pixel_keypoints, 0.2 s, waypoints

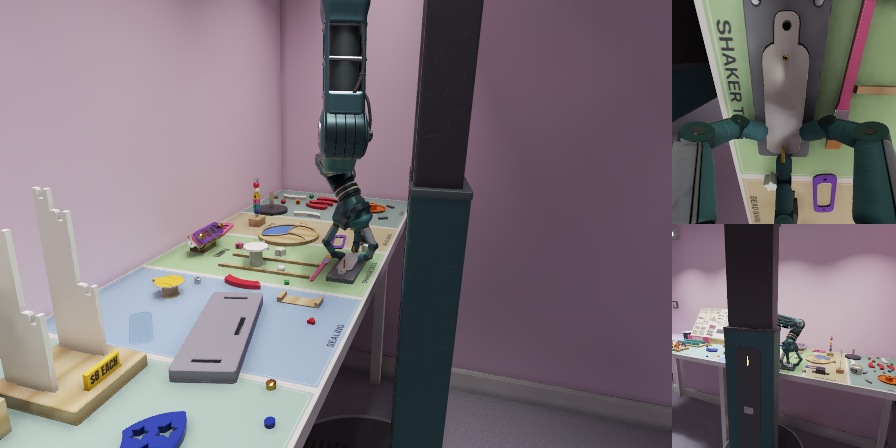R 42 84 1132, 1 94 33, -71 -22 67, 37, tips 0 -29 137, 24 14 137, -21 12 135. Base. Camera 428, 3 -95 -30

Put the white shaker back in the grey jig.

R515481501522553506509546497t500504498i497496498m500498500 B500500500
